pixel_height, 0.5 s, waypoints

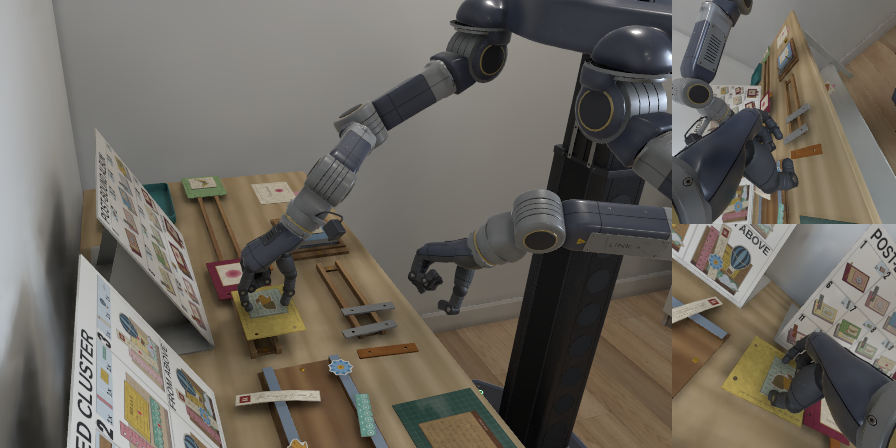R -95 577 858, 0 100 0, -94 0 -34, 31, tips 15 15 124, 15 77 125, 6 45 63, -10 42 56, -22 41 51. L 173 536 813, -32 94 -12, 56 9 -82, 20, tips 17 -23 107, 17 -71 108, 6 -44 74, -10 -40 66, -21 -39 59. Base. Camera 639, 2 44 90, 100 -4 0

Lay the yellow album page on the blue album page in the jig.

R278265072499500500484t500507499i501492499m500500500r500501500l500500500 L427301103500500500499t500500500i500500500m500500500r500500500l500500500 B501500500
